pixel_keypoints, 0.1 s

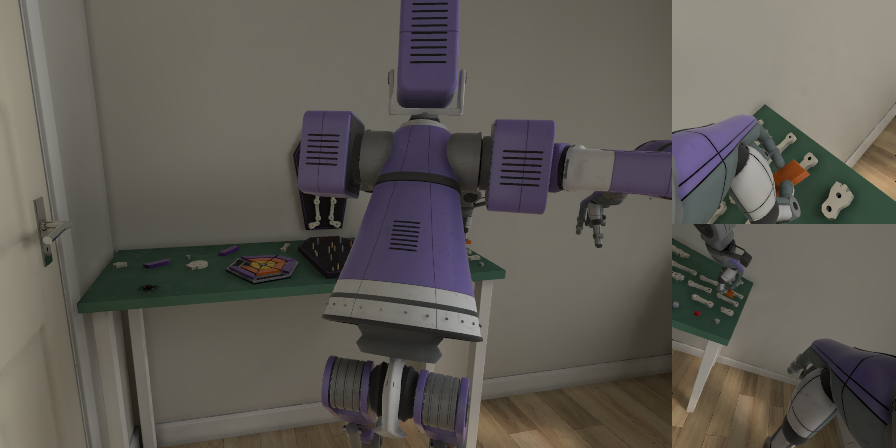R 646 32 1141, -1 97 25, 11 -25 96, 72, tips 15 -12 123, 15 106 124, 6 44 74, -10 40 66. L 417 57 1480, 0 97 25, -6 25 -97, 9, tips 18 -29 107, 18 -63 109, 7 -44 64, -10 -42 57. Base. Camera 469, 1 -97 -25

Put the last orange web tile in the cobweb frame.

R756448500756524503743511497t500500500i500500500m500500500r500500500 L624461495621515498621512491t500492496i502509495m500499500r500500500 B500500500
